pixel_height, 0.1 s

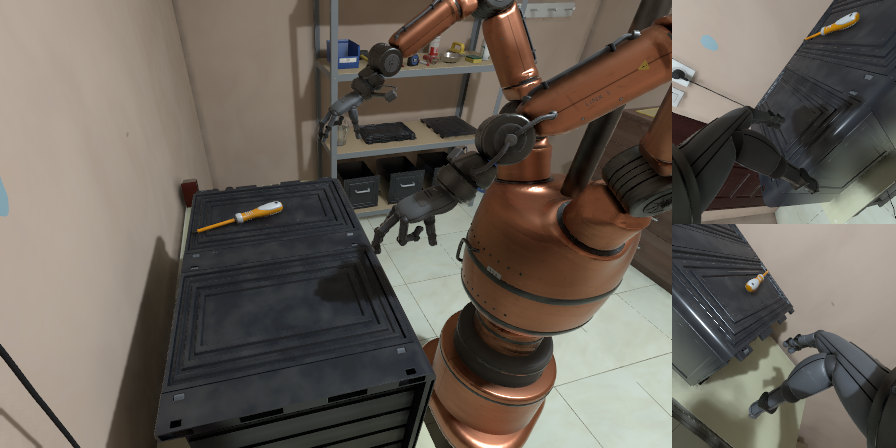R 15 373 913, -6 100 -3, -95 -6 -31, 81, tips 13 -11 103, 20 89 104, 5 90 105, -8 34 56. L 118 379 470, -6 100 0, 98 6 20, 81, tips 13 11 103, 20 -89 104, 5 -89 105, -9 -33 55. Camera 788, 0 59 81, 100 -1 0

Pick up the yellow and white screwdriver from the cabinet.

R331144410496493508500t500500500i500500500m500500500r500500500 L385246404500509510500t500500500i500500500m500500500r500500500
